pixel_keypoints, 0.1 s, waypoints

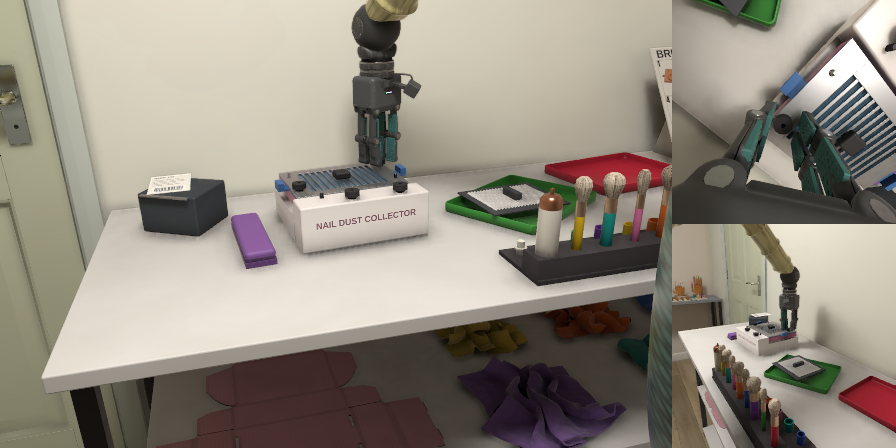R 81 -137 1100, 4 93 37, -73 28 -62, 32. Base. Camera 387, -4 -93 -37

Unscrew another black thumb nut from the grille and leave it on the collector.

R540298499550388499531396499 B499500500
